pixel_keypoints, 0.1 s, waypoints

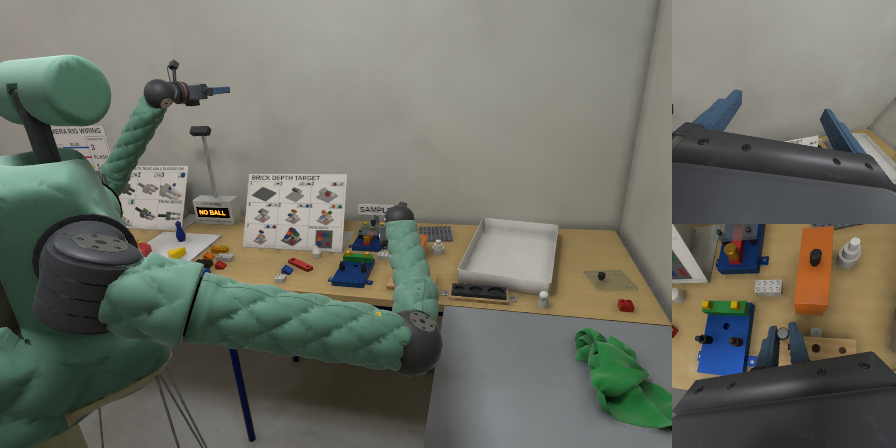R 198 77 1456, 9 42 90, 100 -6 -7, 15. L -411 -456 1523, 62 -29 73, 78 20 -59, 110. Base. Camera 767, -9 -92 -39

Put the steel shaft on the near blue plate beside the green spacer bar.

R537507526534529523541528524 L348302500391299500367298500 B500500500
